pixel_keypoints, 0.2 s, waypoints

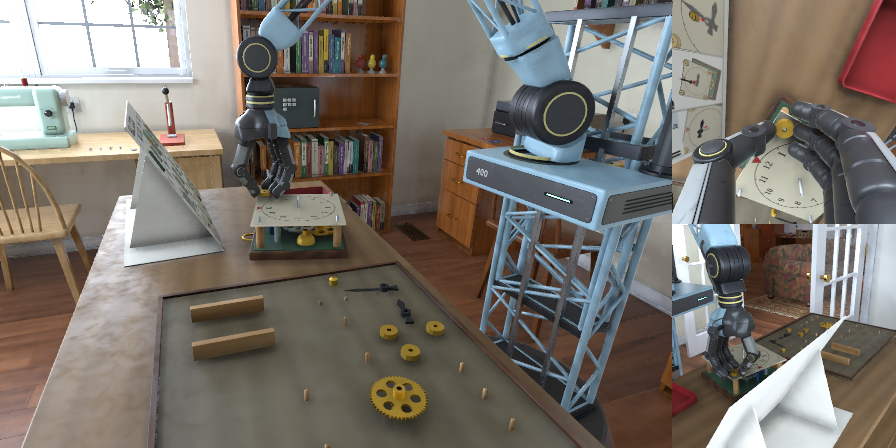R -166 -86 985, -2 92 38, 84 -19 51, 20, tips 0 -22 175, 30 17 176, 0 22 178, -30 17 177. Base. Camera 396, 2 -93 -38

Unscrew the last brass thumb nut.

R425365501423445501431441500t500505499i500500500m500494498r500500500 B500500500
